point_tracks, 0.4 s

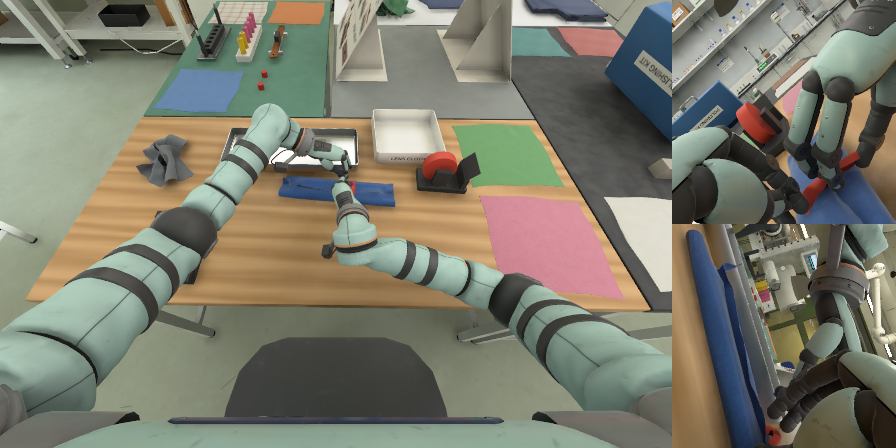R 29 -70 618, 24 -12 96, -40 -92 -1, 20, tips 13 23 104, 18 56 105, 3 56 105. L 17 -117 634, 35 57 74, -94 18 30, 0, tips 11 -49 101, 18 -38 102, 4 -35 101. Base. Head 0 52. Camera 1348, 0 -51 -86
0: (335.2, 195.4, 0.502)
1: (350.0, 202.2, 0.618)
2: (343.6, 187.4, 0.618)
3: (0.013, 0.023, 0.104)
4: (0.018, 0.056, 0.105)
5: (0.003, 0.056, 0.105)
10: (323.6, 137.6, 0.545)
11: (338.0, 177.7, 0.637)
12: (345.5, 175.8, 0.631)
13: (0.011, -0.049, 0.101)
14: (0.018, -0.038, 0.102)
15: (0.004, -0.035, 0.101)
base: (0.000, 0.000, 0.000)
head: (0.000, 0.900)

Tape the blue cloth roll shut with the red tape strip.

0: (335.1, 195.4, 0.502)
1: (350.0, 202.4, 0.618)
2: (343.5, 187.3, 0.618)
10: (333.3, 138.2, 0.544)
11: (346.1, 178.2, 0.636)
12: (353.6, 176.3, 0.631)
13: (0.011, -0.040, 0.104)
14: (0.020, -0.040, 0.102)
15: (0.002, -0.042, 0.104)
